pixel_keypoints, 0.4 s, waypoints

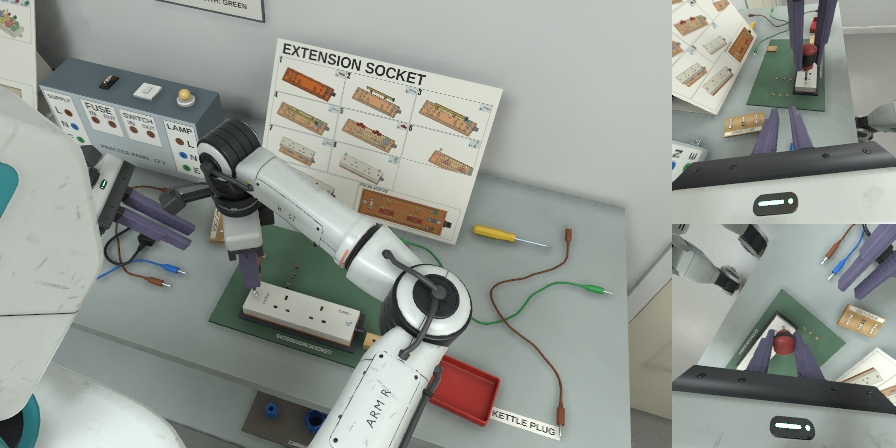R -136 72 848, -3 63 78, -20 -76 61, 35. L -257 19 897, 75 45 49, -6 78 -63, 20. Camera 821, 3 -63 -78

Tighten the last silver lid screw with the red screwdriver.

R406497500426575514403560488 L281465500
